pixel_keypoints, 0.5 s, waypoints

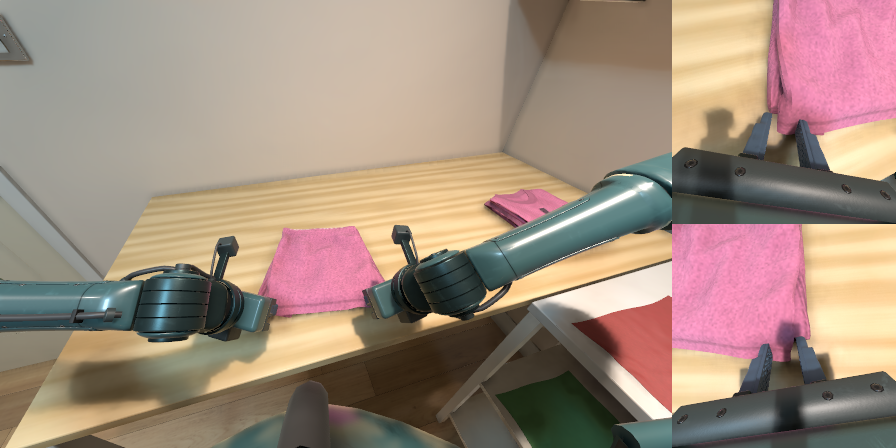R 83 140 471, -23 35 91, 91 -26 33, 32. L -139 155 454, 16 33 93, 96 15 -22, 32. Base. Camera 1203, 0 -78 -63

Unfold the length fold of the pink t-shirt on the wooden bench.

R571599502531615504550602500 L390621507437628506416619503
